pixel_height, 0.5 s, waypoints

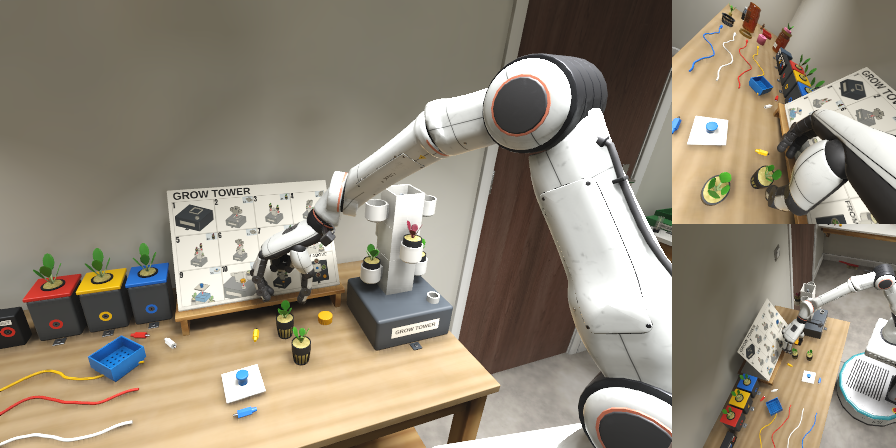R -109 493 718, -1 100 0, -98 -1 17, 62, tips 21 24 177, 34 108 178, 9 107 178, -14 57 94, -31 55 85. Base. Camera 616, 1 39 92, 100 -3 0

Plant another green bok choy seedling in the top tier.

R283293123500500500491t500503500i500497500m500499500r500501500l501500500 B500500500
